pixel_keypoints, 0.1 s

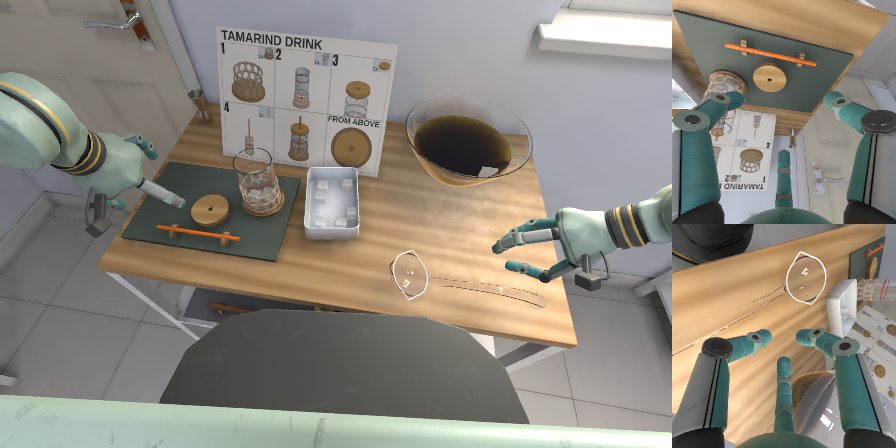R 307 49 578, -63 27 73, -36 -93 3, 34, tips 0 -25 146, 21 12 147, -22 12 147. L -325 -66 564, -1 16 99, -84 53 -10, 100, tips 0 58 147, 50 -29 147, -50 -29 147. Base. Head 3 56. Camera 629, 0 -56 -83

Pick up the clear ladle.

R739541549662580515655532518t500499500i500500500m500500500 L265407500t500500500i500500500m500500500 B500500500
